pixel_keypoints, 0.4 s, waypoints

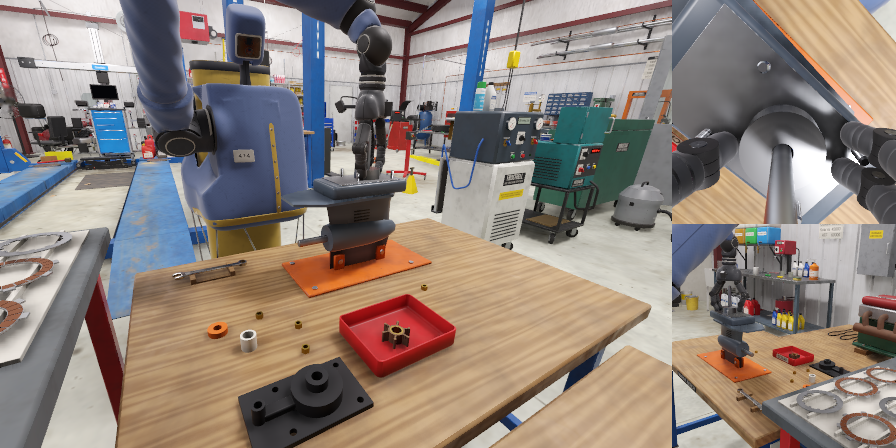R 78 -137 761, -2 94 34, 37 -31 88, 74, tips 0 -46 176, 15 52 178, -15 48 178. Camera 384, 2 -94 -33

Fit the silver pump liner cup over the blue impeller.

R532340497523422483535412511t500481500i500501500m500509500
